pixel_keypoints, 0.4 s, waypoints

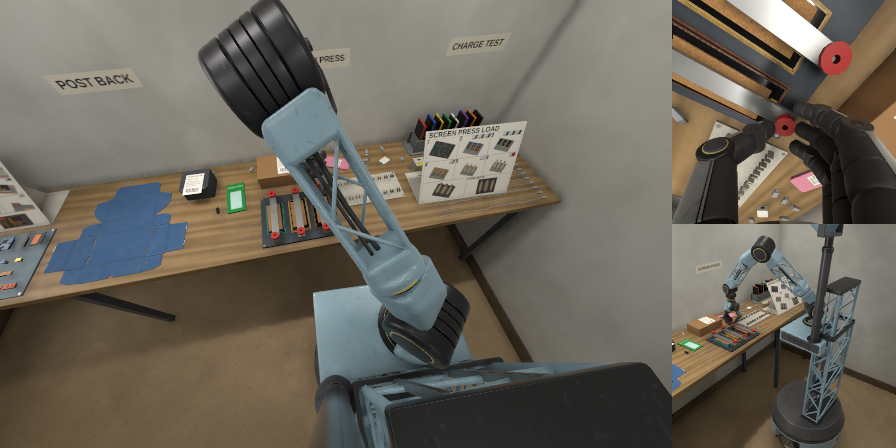R -80 -171 976, 8 46 88, -65 -65 40, 25, tips 0 -24 175, 30 21 177, 0 25 178, -30 19 177. Base. Camera 806, 0 -53 -85

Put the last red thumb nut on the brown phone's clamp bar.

R475408506480443501481435499t500505499i500500500m500494498r500501500 B500500500
